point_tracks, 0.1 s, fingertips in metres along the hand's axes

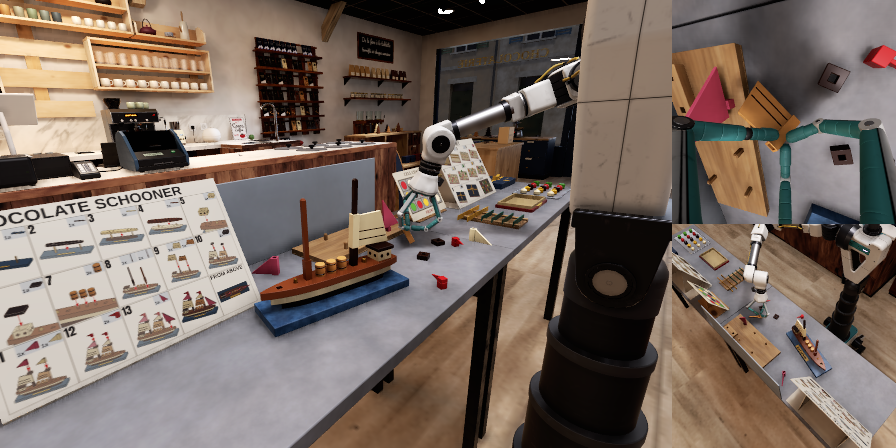R 219 34 1041, -21 89 41, 21 45 -87, 12, tips 0 -14 167, 8 5 165, -11 8 167. Base. Camera 386, -3 -95 -30
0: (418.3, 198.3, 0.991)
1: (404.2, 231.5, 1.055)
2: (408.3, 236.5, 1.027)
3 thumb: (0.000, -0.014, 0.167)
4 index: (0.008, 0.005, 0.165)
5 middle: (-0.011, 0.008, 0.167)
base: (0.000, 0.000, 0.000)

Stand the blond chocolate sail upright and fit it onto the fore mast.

0: (423.0, 203.8, 0.970)
1: (397.0, 231.9, 1.031)
2: (399.0, 236.0, 1.015)
3 thumb: (0.000, -0.009, 0.164)
5 middle: (-0.007, 0.003, 0.165)
